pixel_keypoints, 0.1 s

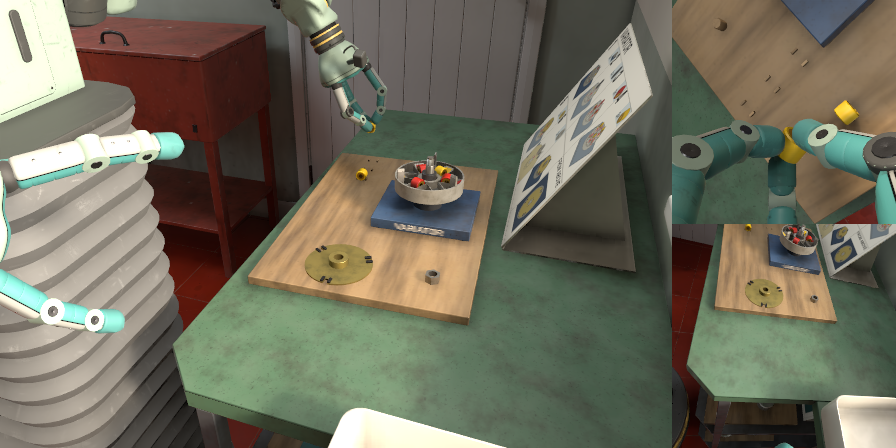R -178 -9 420, 49 -3 87, 78 45 -43, 142, tips 0 -82 147, 71 41 147, -71 41 147. L 64 -191 1035, 48 82 32, -52 56 -64, 9, tips 0 15 146, 7 -4 143, -12 -9 146. Base. Camera 1323, -3 -85 -52

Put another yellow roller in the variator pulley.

R112486499206418499336560500 L514243463538341472539337471t500490495i495502498m509510494 B500500500
